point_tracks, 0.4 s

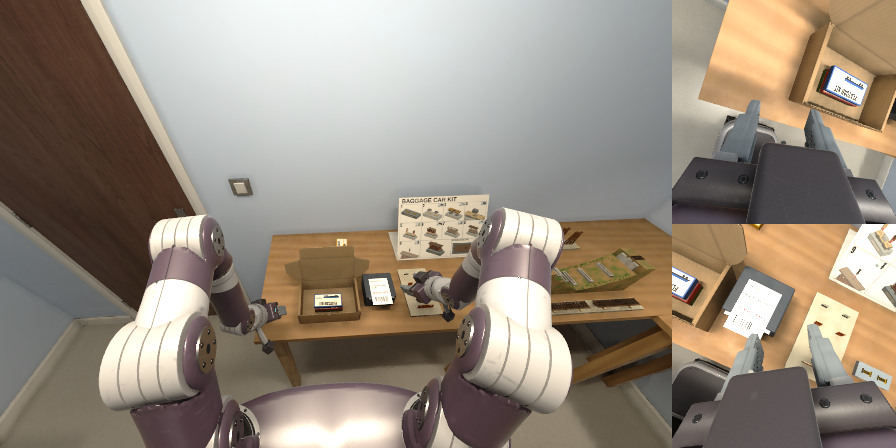R 255 200 805, -22 13 97, 78 -57 25, 52. L -202 297 784, 15 29 94, 93 -36 -4, 52. Base. Camera 918, 0 -72 -69
0: (431.9, 286.7, 0.689)
1: (402.6, 288.8, 0.796)
2: (417.4, 275.4, 0.815)
10: (256.9, 315.6, 0.671)
11: (283.8, 309.1, 0.782)
12: (263.8, 316.6, 0.785)
base: (0.000, 0.000, 0.000)

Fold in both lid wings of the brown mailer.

0: (419.0, 276.0, 0.737)
1: (386.7, 282.9, 0.822)
2: (397.2, 268.6, 0.857)
10: (252.3, 307.1, 0.688)
11: (283.1, 302.2, 0.792)
12: (263.9, 303.5, 0.809)
